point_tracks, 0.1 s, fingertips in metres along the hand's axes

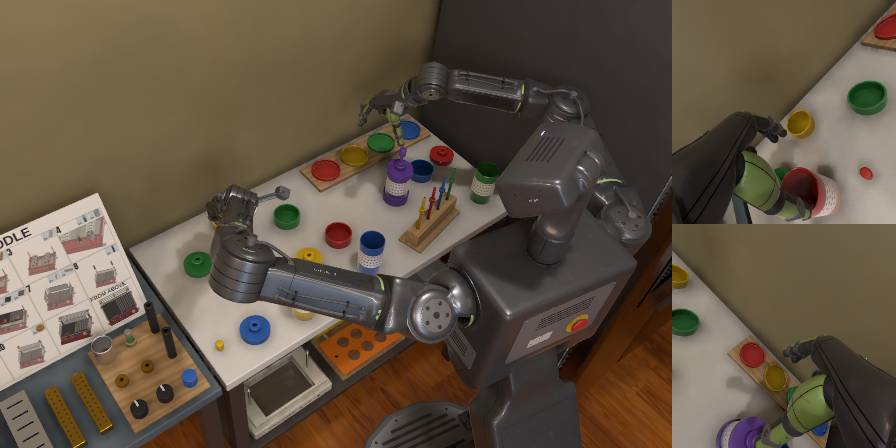R 111 -228 1634, -5 66 75, -77 -50 39, 96, tips 15 -12 123, 24 105 124, 6 106 125, -10 40 66, -21 39 59. L -233 10 1534, -5 65 75, 42 70 -58, 87, tips 15 4 125, 24 -98 125, 7 -98 125, -10 -40 66, -21 -39 60. Base. Camera 2148, 5 -66 -75
0: (385.3, 90.6, 1.544)
1: (399.5, 140.8, 1.612)
2: (361.6, 119.6, 1.657)
3 thumb: (0.015, -0.012, 0.123)
4 index: (0.024, 0.105, 0.124)
5 middle: (0.006, 0.106, 0.125)
6 ring: (-0.010, 0.040, 0.066)
7 little: (-0.021, 0.039, 0.059)
10: (230.4, 191.5, 1.443)
11: (241.7, 244.2, 1.503)
12: (226.4, 211.4, 1.565)
13 thumb: (0.015, 0.004, 0.125)
14 index: (0.024, -0.098, 0.125)
15 middle: (0.007, -0.098, 0.125)
16 ring: (-0.010, -0.040, 0.066)
17 little: (-0.021, -0.039, 0.060)
base: (0.000, 0.000, 0.000)

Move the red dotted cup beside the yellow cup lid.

0: (385.4, 90.6, 1.543)
1: (399.5, 140.8, 1.611)
2: (361.6, 119.6, 1.656)
5 middle: (0.005, 0.106, 0.125)
10: (230.0, 199.9, 1.429)
11: (241.5, 253.0, 1.488)
12: (226.0, 219.4, 1.551)
